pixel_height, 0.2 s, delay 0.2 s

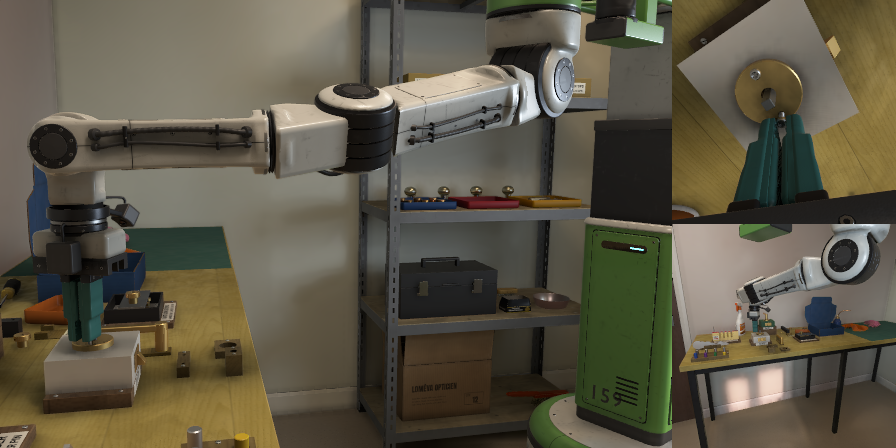R -307 229 725, 0 100 0, 99 0 -14, 7. Base. Camera 318, 0 13 99, 100 -1 0

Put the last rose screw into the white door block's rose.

R084335080500500500494 B500500500
